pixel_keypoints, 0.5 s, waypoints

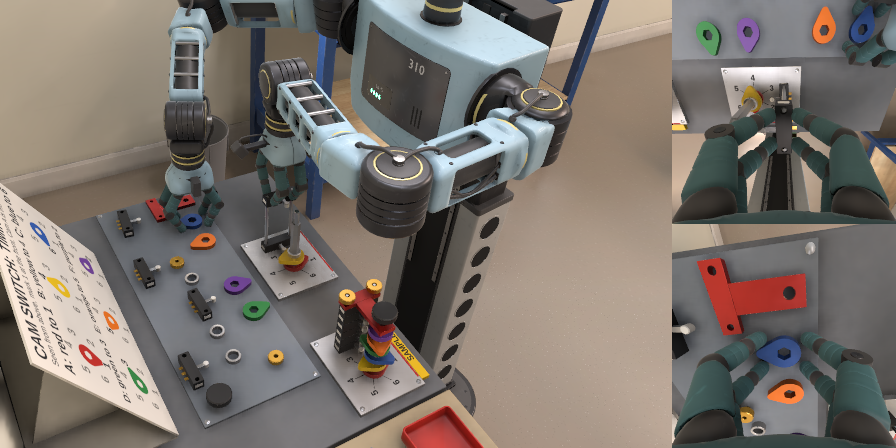R -279 -13 1301, -9 75 65, 90 -22 38, 35, tips 19 -25 131, 19 25 131, -19 26 131, -19 -25 131. L -99 -58 1193, -9 75 65, -50 -60 62, 14, tips 19 15 131, 19 -15 130, -19 -14 131, -19 15 131. Camera 887, 9 -75 -65

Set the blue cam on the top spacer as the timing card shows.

R353415502340495501371485502t500499500i500501500m500500499r500500500 L445403529440477523445487531t500495499i500508497m500510496r500490497
